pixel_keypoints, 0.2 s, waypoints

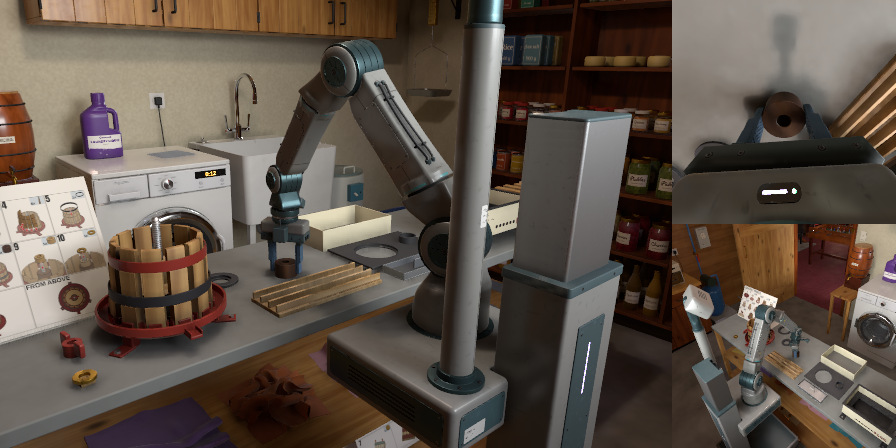R -125 106 1348, -1 96 28, 97 8 -25, 54. Base. Camera 1265, 1 -96 -28

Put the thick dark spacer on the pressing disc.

R449475494437543493461547495
